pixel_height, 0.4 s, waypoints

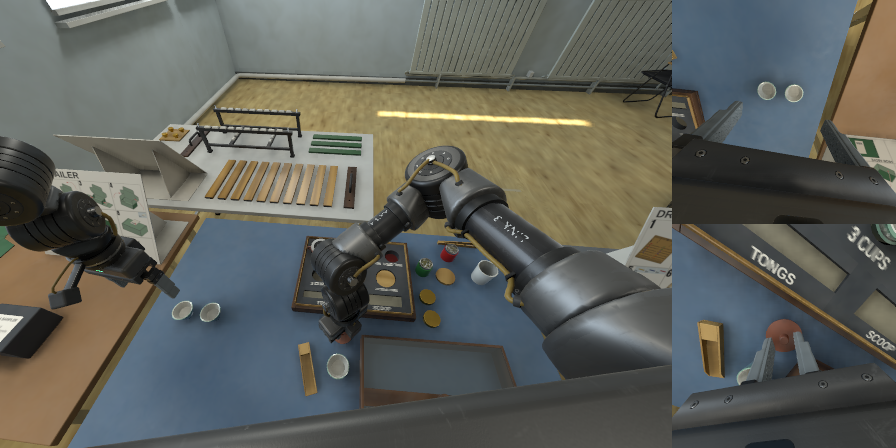R 17 657 200, 0 100 0, 77 0 63, 28. L -396 469 230, 0 100 0, -98 0 20, 110. Base. Camera 692, 0 76 65, 100 0 0

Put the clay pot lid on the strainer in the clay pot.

R341330025500500500500 L146285223 B500500500
